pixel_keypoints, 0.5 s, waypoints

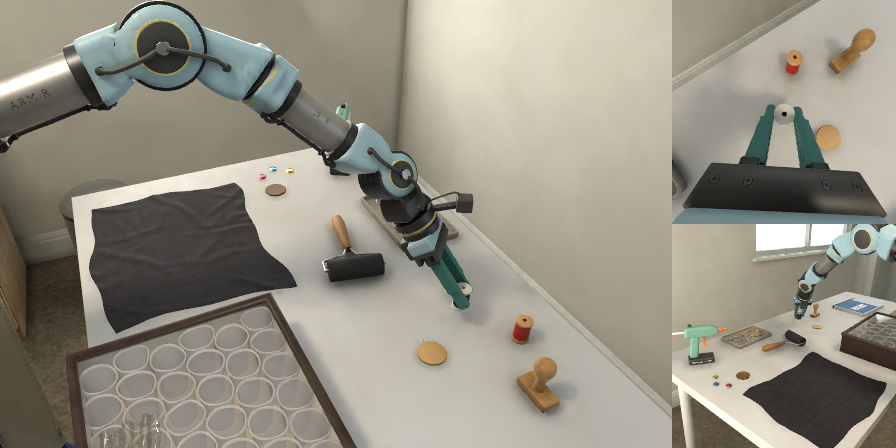R 209 115 923, 54 77 33, -31 55 -77, 27. Camera 693, 0 -81 -59

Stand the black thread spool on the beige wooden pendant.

R560569435600648428597662449
